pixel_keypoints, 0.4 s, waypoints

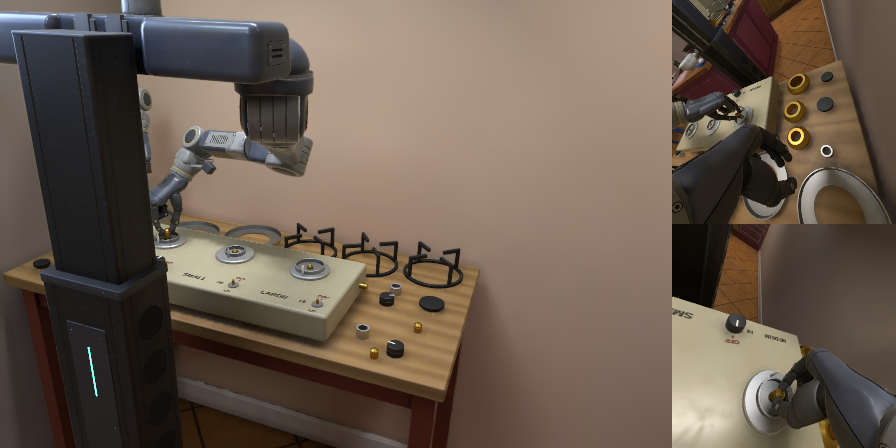R -434 12 1343, -3 93 37, -78 21 -59, 4, tips 15 34 124, 16 60 125, 7 45 63, -10 43 56, -22 42 51. L -592 -125 1547, -5 85 52, -15 -53 84, 21, tips 15 -29 124, 23 -65 125, 6 -65 126, -10 -40 66, -21 -39 60. Base. Camera 637, 3 -93 -37

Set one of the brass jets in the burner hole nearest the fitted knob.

R327440501334506498328507504t501516495i503482493m500500500r500500500l501499501 L293379500301430503298441498t500500500i500500501m500500500r500500500l500500500 B500500500
